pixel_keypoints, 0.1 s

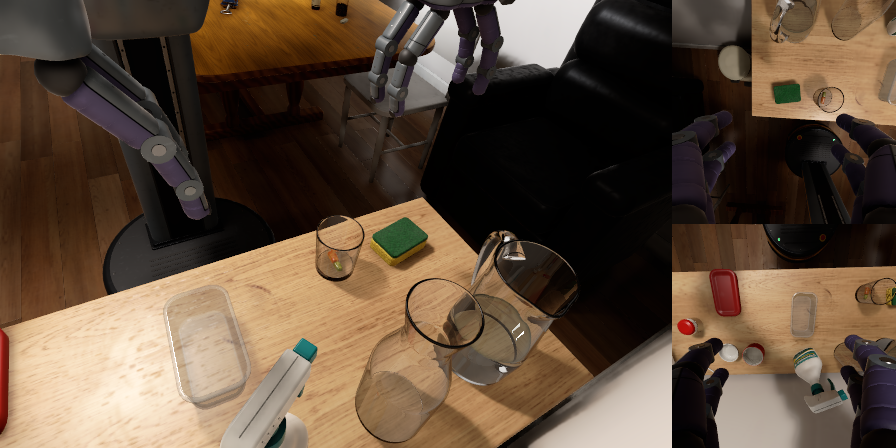R -194 -9 273, -11 69 71, 87 -27 40, 151, tips 22 -87 176, 22 87 176, -22 87 176, -22 -87 176. L 135 -195 549, -5 72 69, -86 32 -39, 132, tips 22 76 176, 22 -76 176, -22 -76 176, -22 76 176. Camera 551, 11 -69 -71

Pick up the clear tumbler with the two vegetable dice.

R135217499104533499349438499 L568189549525342542596306527t500495500i500511500m500511500r500489500
